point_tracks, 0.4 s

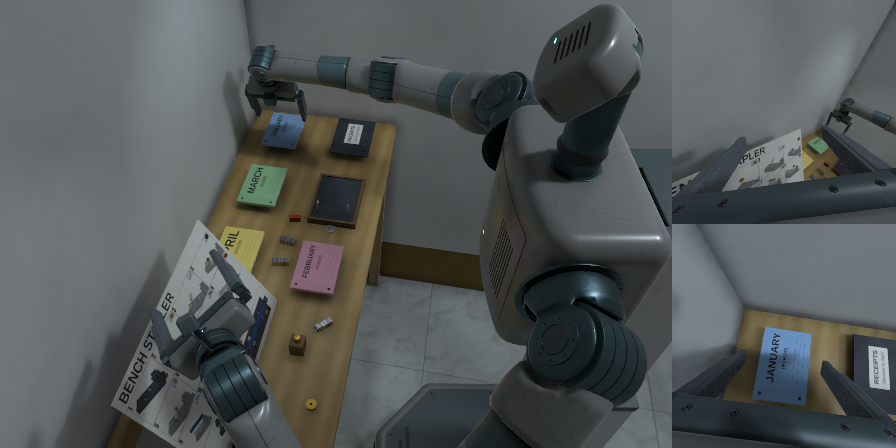R -161 -325 1770, 8 32 94, 98 13 -13, 128. L -249 104 1001, -44 -44 78, 72 -69 3, 128. Base. Camera 1203, -1 -66 -75
0: (273.0, 91.4, 1.657)
1: (256.2, 110.1, 1.780)
2: (304.8, 115.6, 1.761)
10: (205.8, 326.6, 0.907)
11: (218.3, 254.9, 1.003)
12: (153.6, 316.4, 0.999)
base: (0.000, 0.000, 0.000)

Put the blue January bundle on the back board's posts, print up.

0: (274.9, 99.4, 1.680)
1: (259.2, 117.6, 1.803)
2: (305.3, 122.8, 1.783)
10: (205.9, 326.7, 0.907)
11: (218.4, 254.9, 1.003)
12: (153.6, 316.4, 0.999)
